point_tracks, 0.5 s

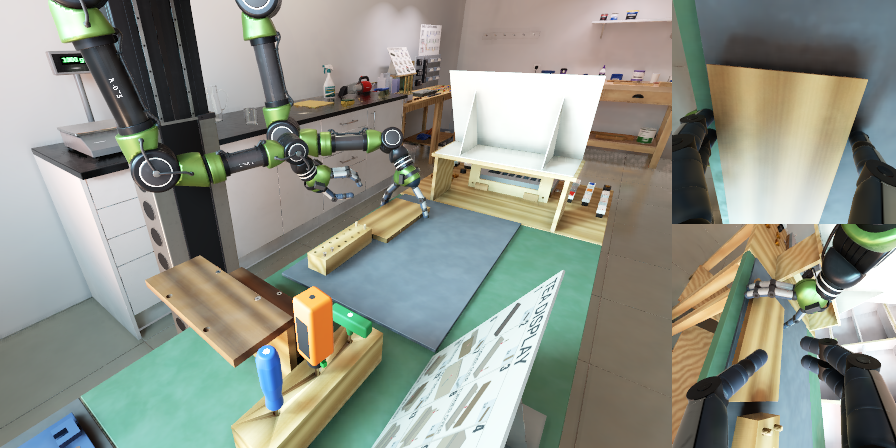R 53 -111 1094, 91 21 37, 40 -71 -58, 36, tips 0 -27 145, 12 26 146, -12 26 147. L 235 -53 1208, 1 89 46, 77 28 -57, 126, tips 0 81 142, 12 -80 143, -12 -80 143. Base. Camera 534, -1 -89 -46
0: (316.3, 177.3, 1.050)
1: (348.2, 194.1, 1.110)
2: (355.9, 180.3, 1.078)
3: (0.000, -0.027, 0.145)
4: (0.012, 0.026, 0.146)
5: (-0.012, 0.026, 0.147)
10: (406.2, 174.3, 1.153)
11: (422.8, 213.3, 1.166)
12: (385.2, 202.3, 1.250)
13: (0.000, 0.081, 0.142)
14: (0.012, -0.080, 0.143)
15: (-0.012, -0.080, 0.143)
base: (0.000, 0.000, 0.000)

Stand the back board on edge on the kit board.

0: (316.3, 177.3, 1.050)
1: (348.3, 194.1, 1.110)
2: (355.9, 180.3, 1.078)
10: (406.2, 174.3, 1.153)
11: (421.4, 212.8, 1.169)
12: (386.5, 202.7, 1.247)
13: (0.000, 0.029, 0.150)
14: (0.012, -0.040, 0.152)
15: (-0.012, -0.040, 0.152)
